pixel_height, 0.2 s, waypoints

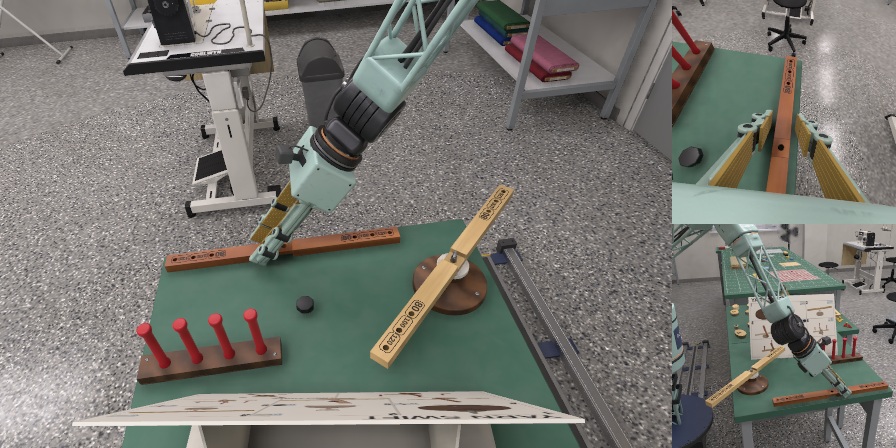R -174 591 593, -61 78 -8, -12 0 99, 47. Camera 623, -4 68 73, 100 5 0

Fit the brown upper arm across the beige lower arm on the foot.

R262243031500500500500
